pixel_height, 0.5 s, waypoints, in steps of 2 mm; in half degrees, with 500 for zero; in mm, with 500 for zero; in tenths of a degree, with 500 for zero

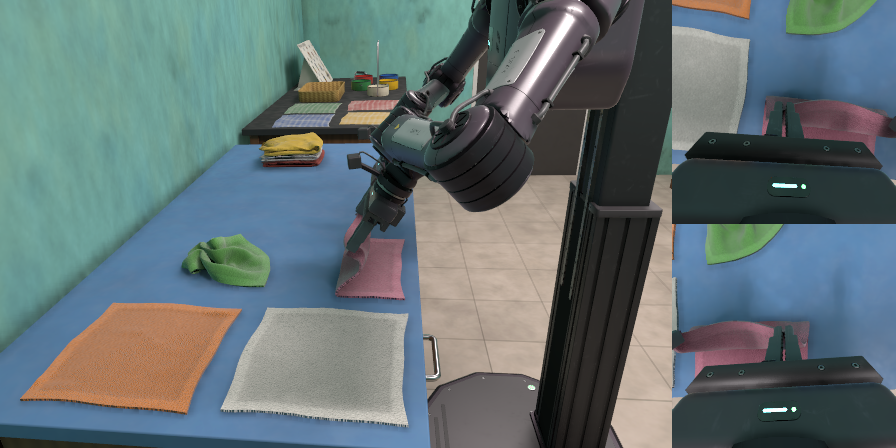R 41 422 1031, -55 84 6, 10 0 100, 3. L 17 426 861, -54 84 5, 10 0 100, 4. Base. Camera 1285, -2 41 91, 100 4 0

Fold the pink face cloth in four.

R378220415501500510497 L372256415502500512502 B500500500
